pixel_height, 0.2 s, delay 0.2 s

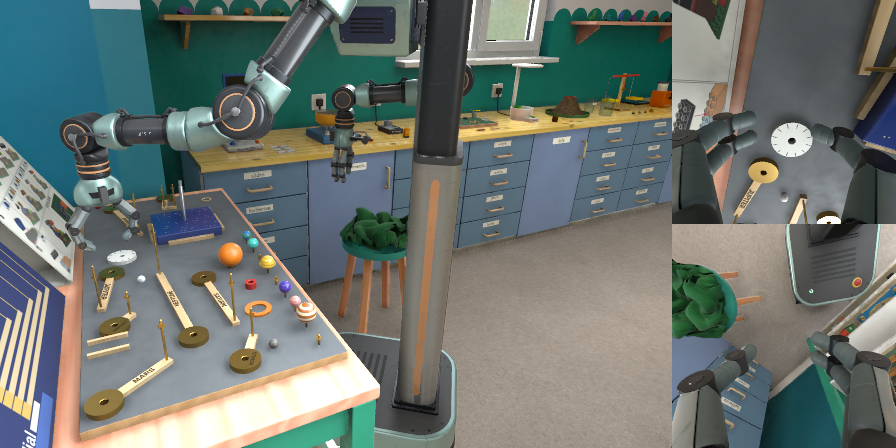R 29 431 1423, 1 100 3, -35 3 -93, 59, tips 0 -39 146, 12 38 146, -12 38 146. L -481 429 905, 0 100 0, 76 0 65, 56, tips 0 37 136, 12 -36 138, -12 -36 138. Base. Camera 477, 0 39 92, 100 -1 0

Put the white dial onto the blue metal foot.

R343172046500500500501t500500500i500501500m500501500 L117237065500500500509t500505504i500496504m500496504 B500500500
